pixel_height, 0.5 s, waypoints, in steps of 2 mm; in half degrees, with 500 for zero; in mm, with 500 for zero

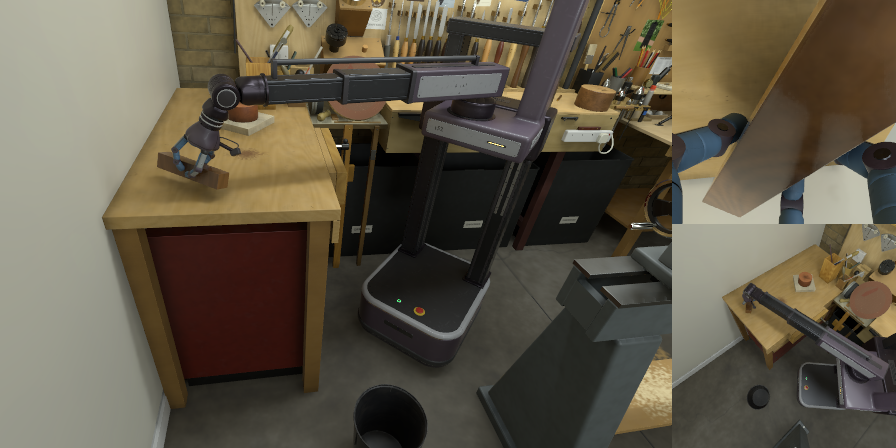R -374 510 967, -46 89 -4, -43 -27 -86, 37, tips 0 -38 147, 13 16 142, -13 16 142. Camera 1473, 4 57 82, 100 -7 0

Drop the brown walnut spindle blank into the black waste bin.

R187155502500500499485t500522493i494488495m506488495
